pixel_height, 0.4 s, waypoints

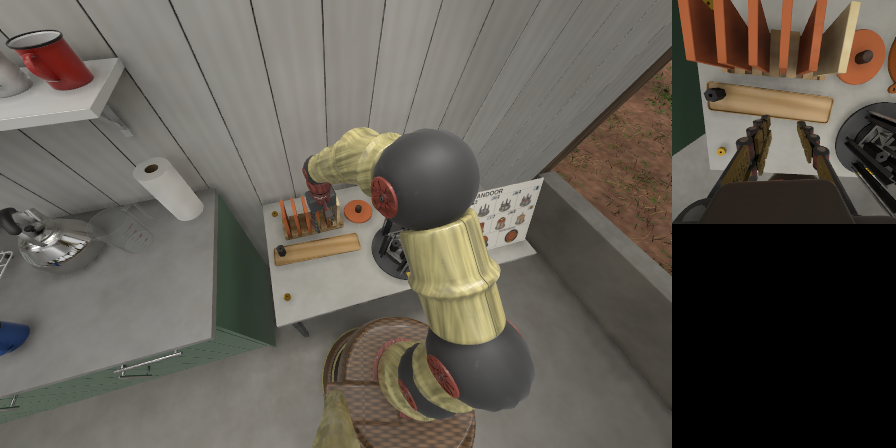R -45 721 463, 2 100 0, 93 -1 38, 42. Base. Camera 924, 0 84 54, 100 0 0

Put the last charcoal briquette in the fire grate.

R284235147500484502500 B500500500
